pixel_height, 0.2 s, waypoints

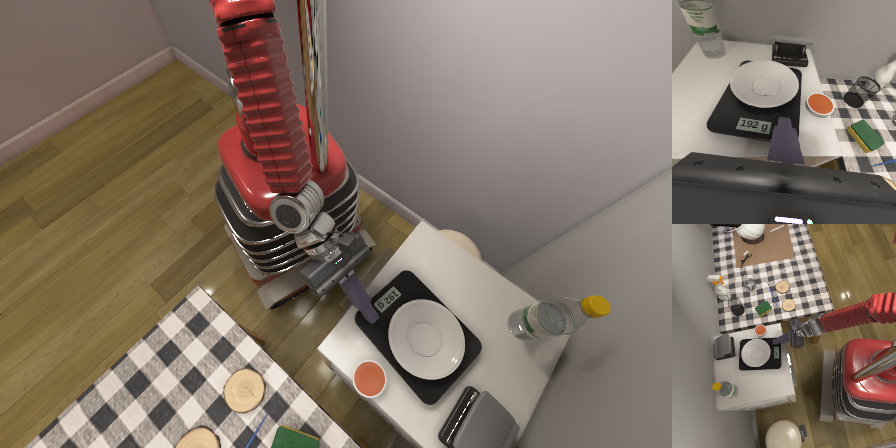R 77 649 113, 51 65 -57, -74 0 -67, 0. Camera 685, 1 90 44, 100 -1 0

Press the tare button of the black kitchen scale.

R369315046501500500540
